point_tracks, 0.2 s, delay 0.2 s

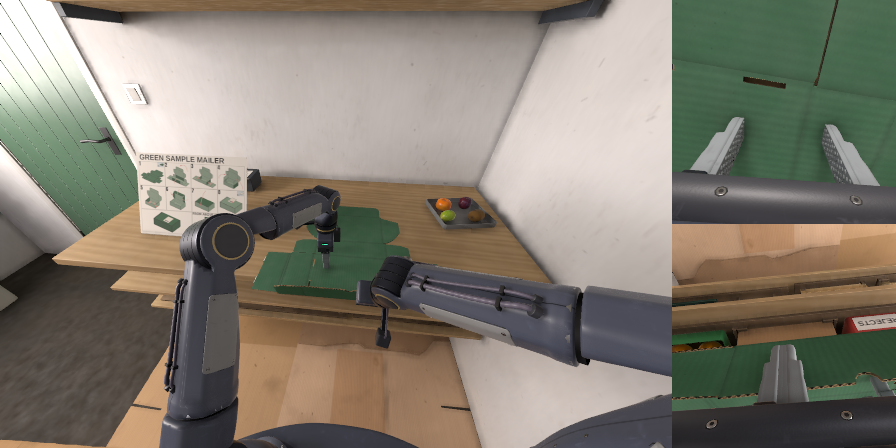R 101 200 576, -1 46 89, -99 -9 4, 0. L -31 108 760, 0 79 61, 1 -61 79, 70. Base. Camera 1415, 1 -79 -61
0: (383.5, 292.1, 0.469)
1: (378.0, 301.1, 0.576)
2: (370.2, 300.3, 0.576)
10: (324.9, 227.4, 0.686)
11: (326.5, 245.7, 0.796)
12: (325.3, 265.0, 0.724)
base: (0.000, 0.000, 0.000)

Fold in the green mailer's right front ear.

0: (427.7, 314.6, 0.469)
1: (406.1, 313.1, 0.582)
2: (398.8, 312.0, 0.580)
10: (324.8, 230.6, 0.692)
11: (326.2, 248.3, 0.801)
12: (324.7, 267.9, 0.729)
